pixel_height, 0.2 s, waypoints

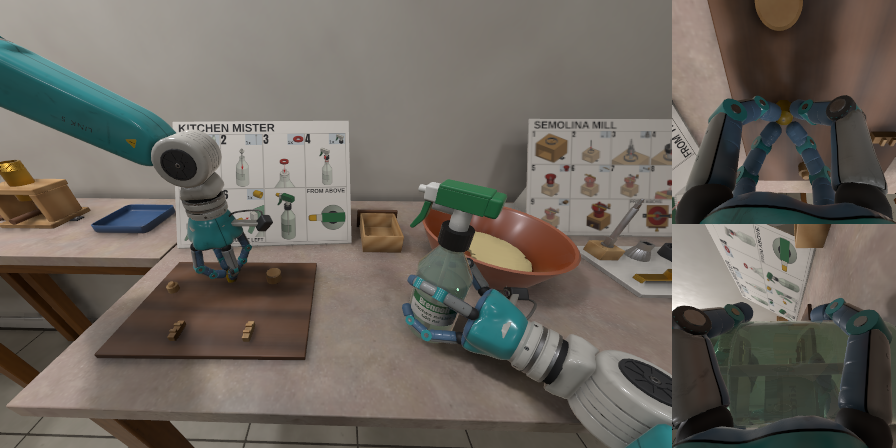R 133 262 250, -69 2 72, -51 70 -50, 69, tips 0 -43 120, 39 0 121, 0 40 120, -41 0 120. L -205 297 322, 1 100 1, 69 0 -72, 16, tips 0 17 120, 13 0 119, 0 -13 119, -12 0 119. Base. Head 26 31. Camera 331, 0 52 86, 100 0 0

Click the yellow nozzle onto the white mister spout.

R420284069500500500485t500533489i460504486m490453478r548504479 L229271030500500500517t500506502i511500505m500490504r488500505 B500500500 E499500
